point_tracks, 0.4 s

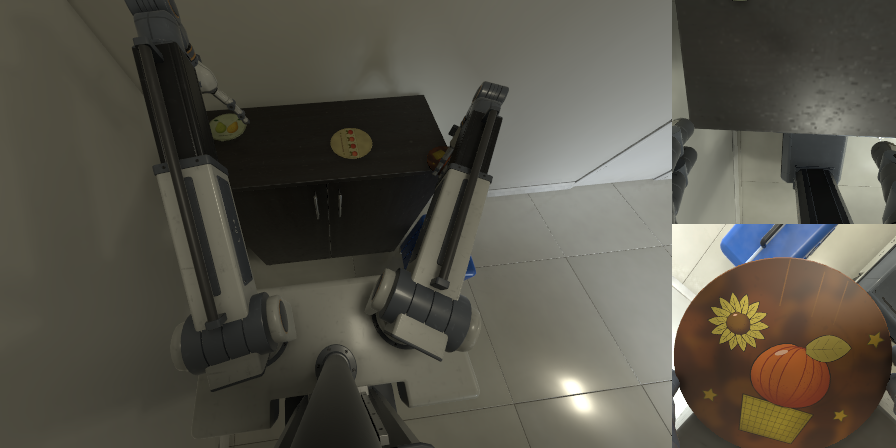R 407 -229 816, 0 44 90, -61 71 -35, 126, tips 0 -84 141, 12 83 142, -12 82 142. L -329 -284 620, 0 44 90, 99 -10 5, 126, tips 0 75 145, 12 -74 147, -12 -74 147. Camera 635, 0 -44 -90
0: (463.9, 133.7, 0.708)
1: (455.1, 148.1, 0.841)
2: (437.9, 172.8, 0.790)
3: (0.000, -0.084, 0.141)
4: (0.012, 0.083, 0.142)
5: (-0.012, 0.082, 0.142)
10: (191.3, 75.3, 0.512)
11: (243.0, 118.1, 0.623)
12: (189.1, 122.3, 0.616)
13: (0.000, 0.075, 0.145)
14: (0.012, -0.074, 0.147)
15: (-0.012, -0.074, 0.147)

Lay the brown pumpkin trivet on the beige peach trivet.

0: (463.7, 134.2, 0.709)
1: (455.0, 148.5, 0.843)
2: (437.8, 173.1, 0.791)
3: (0.000, -0.089, 0.137)
4: (0.012, 0.088, 0.137)
5: (-0.012, 0.087, 0.138)
10: (191.4, 75.3, 0.512)
11: (243.0, 118.1, 0.624)
12: (189.1, 122.3, 0.616)
